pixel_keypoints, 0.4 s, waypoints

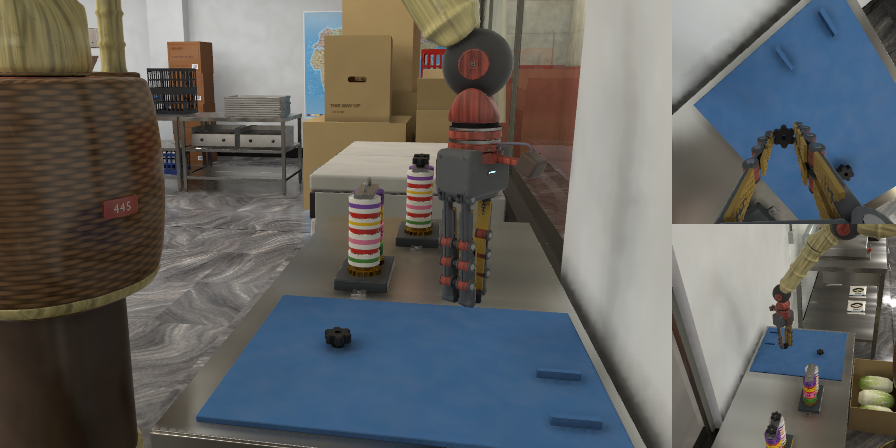R 174 78 789, 2 97 25, -71 18 -67, 32. Base. Camera 361, 0 -97 -25

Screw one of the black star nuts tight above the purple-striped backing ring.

R578342607578464591573468617 B500500500
